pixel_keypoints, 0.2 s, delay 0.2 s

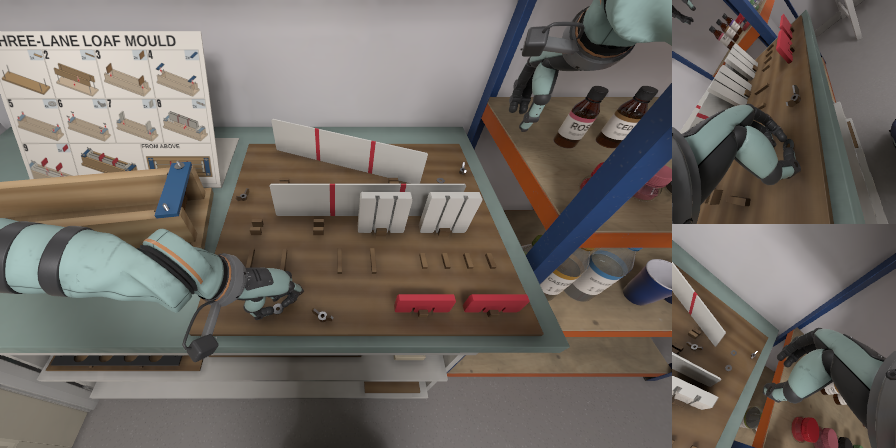R 273 -162 444, 0 65 76, 18 -75 64, 36, tips 12 15 104, 18 64 105, 3 64 105. L -92 135 486, 0 65 76, -86 39 -33, 5, tips 15 -26 90, 15 -51 91, 5 -37 59. Base. Head 0 40. Camera 467, 0 -65 -76

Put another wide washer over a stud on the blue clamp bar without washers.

R731193499688351496680320502t500500500 L426547448434617460446608456t500495498i500504498m500500496 B500500500 E500500
